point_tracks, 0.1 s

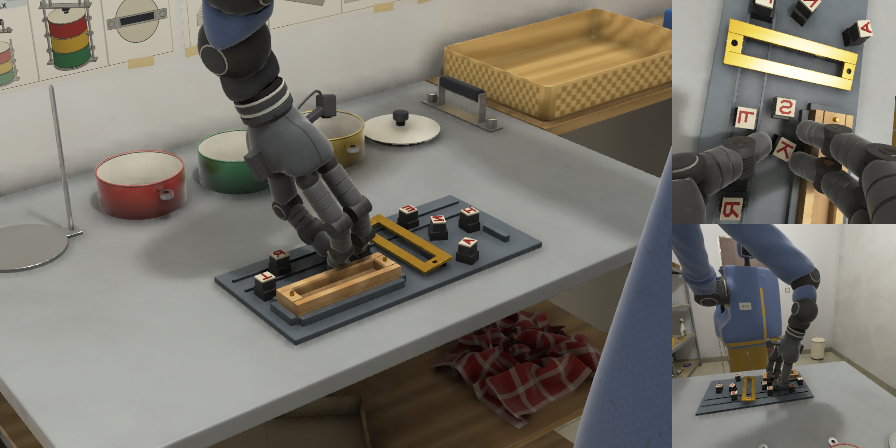R -2 23 1285, 39 80 44, 62 12 -77, 18, tips 0 -22 177, 15 20 178, -15 16 176. Camera 1465, -2 -89 -45
0: (290.0, 156.1, 1.231)
1: (323.0, 240.9, 1.299)
2: (343.6, 245.3, 1.270)
3: (0.000, -0.022, 0.177)
4: (0.015, 0.020, 0.178)
5: (-0.015, 0.016, 0.176)

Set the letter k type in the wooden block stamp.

0: (291.4, 158.2, 1.232)
1: (325.9, 242.9, 1.298)
2: (343.2, 246.7, 1.273)
3: (0.000, -0.017, 0.177)
4: (0.015, 0.015, 0.178)
5: (-0.015, 0.016, 0.178)
